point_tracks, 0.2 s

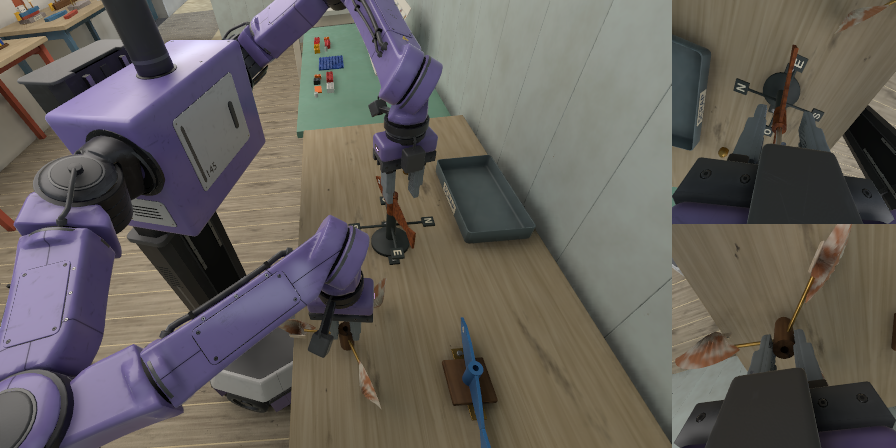R 16 180 564, 9 69 72, 99 1 -13, 25. L 122 -61 623, 8 69 72, -96 24 -12, 40. Base. Camera 1402, -8 -69 -72
0: (339.2, 289.6, 0.479)
1: (331.5, 327.5, 0.567)
2: (357.8, 328.9, 0.562)
10: (404.0, 134.6, 0.537)
11: (384.5, 194.5, 0.619)
12: (414.7, 187.2, 0.627)
base: (0.000, 0.000, 0.000)

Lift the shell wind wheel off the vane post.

0: (339.2, 289.3, 0.478)
1: (338.7, 327.7, 0.565)
2: (350.4, 328.3, 0.563)
10: (403.8, 139.0, 0.542)
11: (387.5, 197.1, 0.626)
12: (411.5, 191.2, 0.632)
